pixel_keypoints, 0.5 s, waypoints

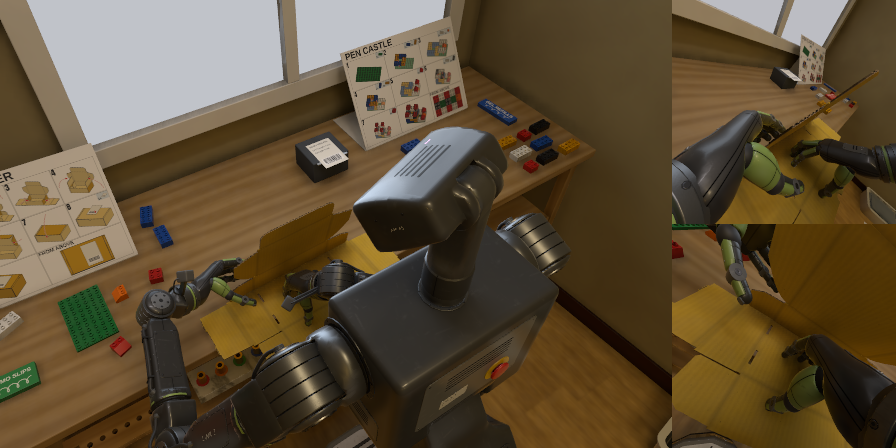R -87 198 1268, -9 72 69, -56 -61 56, 79, tips 15 7 126, 21 92 127, 5 111 124, -13 101 121, -27 99 105. L -191 135 1212, 87 26 41, 11 73 -68, 79, tips 14 1 124, 21 -93 125, 4 -94 125, -12 -94 121, -27 -94 107. Base. Camera 1082, 0 -68 -73

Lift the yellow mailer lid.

R466577507476652502453606507t500493499i500504500m499492502r500500500l500501500 L357565516414589500408546514t500500500i500499501m500499500r500500500l500498499 B500500500
